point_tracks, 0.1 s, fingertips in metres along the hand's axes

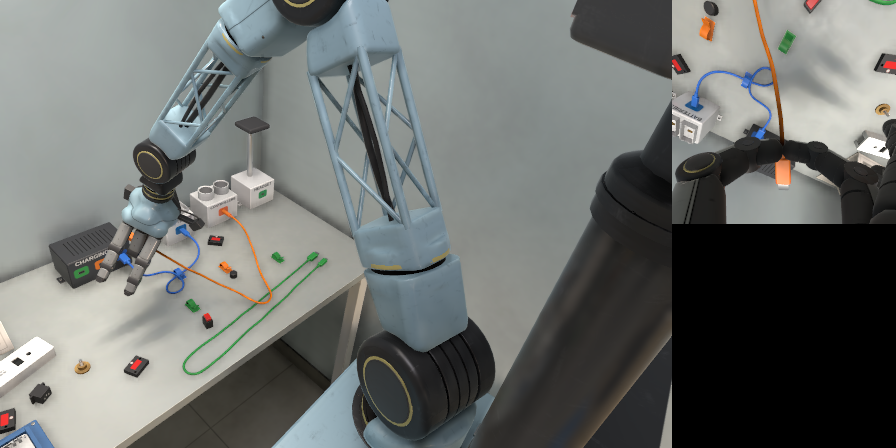R -415 49 1049, -38 63 68, -26 63 -73, 0, tips 0 -13 158, 30 116 163, 0 9 160, -30 117 164. Base. Camera 879, 12 -81 -58
0: (153.4, 210.1, 0.968)
1: (149.1, 242.3, 1.057)
2: (144.1, 248.3, 1.042)
3 thumb: (0.000, -0.013, 0.158)
4 index: (0.030, 0.116, 0.163)
5 middle: (0.000, 0.009, 0.160)
6 ring: (-0.030, 0.117, 0.164)
base: (0.000, 0.000, 0.000)

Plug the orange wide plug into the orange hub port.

0: (144.4, 205.3, 0.989)
1: (144.0, 239.7, 1.076)
2: (137.9, 244.9, 1.062)
3 thumb: (0.000, -0.010, 0.156)
4 index: (0.030, 0.116, 0.164)
5 middle: (0.000, 0.003, 0.157)
6 ring: (-0.030, 0.120, 0.161)
